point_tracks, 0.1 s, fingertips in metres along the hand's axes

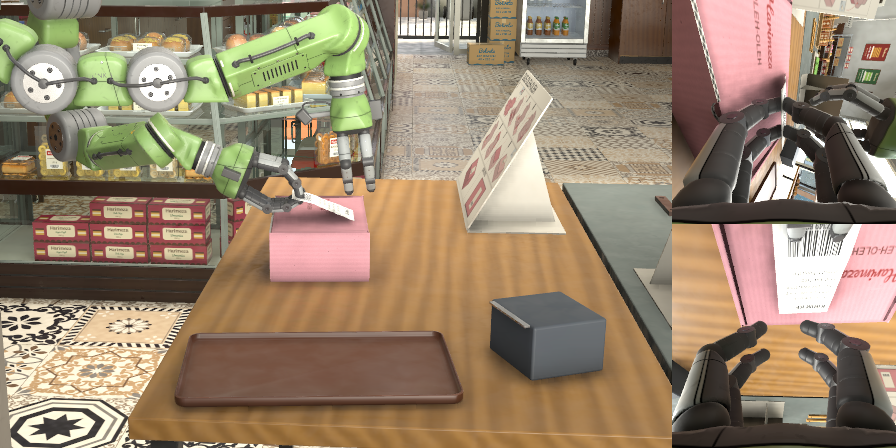R 39 -73 1816, 13 96 27, -1 -27 96, 36, tips 19 -26 147, 18 26 147, -18 26 147, -18 -26 147. L -68 -52 1852, 92 36 12, 38 -89 -24, 0, tips 18 3 145, 18 -6 145, -18 -5 145, -18 4 145. Base. Camera 571, 0 -96 -27
0: (349.3, 110.8, 1.784)
1: (358.6, 184.1, 1.789)
2: (357.6, 176.5, 1.843)
3 thumb: (0.019, -0.026, 0.147)
4 index: (0.018, 0.026, 0.147)
5 middle: (-0.018, 0.026, 0.147)
6 ring: (-0.018, -0.026, 0.147)
10: (231.2, 167.8, 1.838)
11: (298.1, 188.0, 1.850)
12: (293.9, 198.4, 1.855)
13 thumb: (0.018, 0.003, 0.145)
14 index: (0.018, -0.006, 0.145)
15 middle: (-0.018, -0.005, 0.145)
16 ring: (-0.018, 0.004, 0.145)
base: (0.000, 0.000, 0.000)

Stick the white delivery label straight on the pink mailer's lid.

0: (345.8, 125.7, 1.820)
1: (355.6, 197.3, 1.826)
2: (354.7, 189.4, 1.879)
5 middle: (-0.018, 0.026, 0.146)
10: (230.4, 169.7, 1.840)
11: (297.2, 189.9, 1.852)
12: (293.0, 200.3, 1.856)
13 thumb: (0.018, -0.028, 0.122)
14 index: (0.018, 0.039, 0.105)
15 middle: (-0.018, 0.038, 0.107)
16 ring: (-0.018, -0.036, 0.114)
